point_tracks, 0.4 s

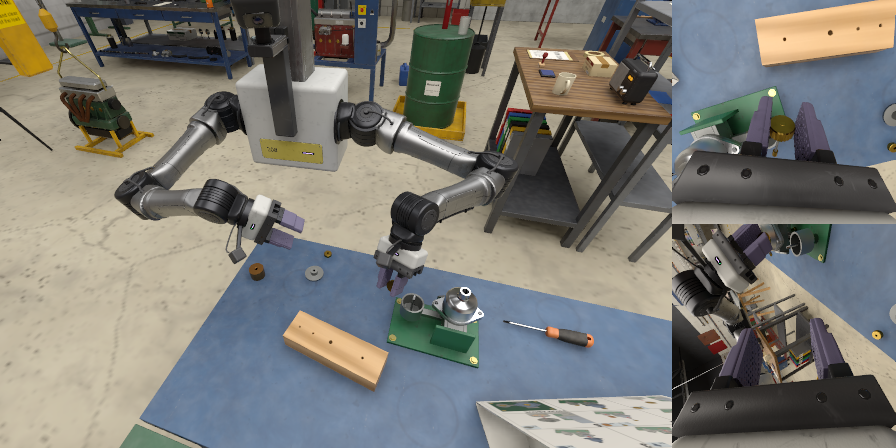R -97 20 701, 88 38 28, -47 62 63, 52. L 121 136 694, -22 91 34, -71 -39 59, 26. Base. Camera 787, -2 -72 -69
0: (240.1, 210.9, 0.667)
1: (298.1, 222.1, 0.678)
2: (285.7, 241.3, 0.724)
10: (405.7, 235.7, 0.653)
11: (381.3, 279.2, 0.707)
12: (398.0, 289.6, 0.680)
base: (0.000, 0.000, 0.000)

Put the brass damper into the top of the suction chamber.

0: (240.2, 210.9, 0.667)
1: (298.2, 222.1, 0.679)
2: (285.8, 241.3, 0.724)
10: (435.2, 207.8, 0.623)
11: (397.7, 255.2, 0.644)
12: (413.3, 264.6, 0.623)
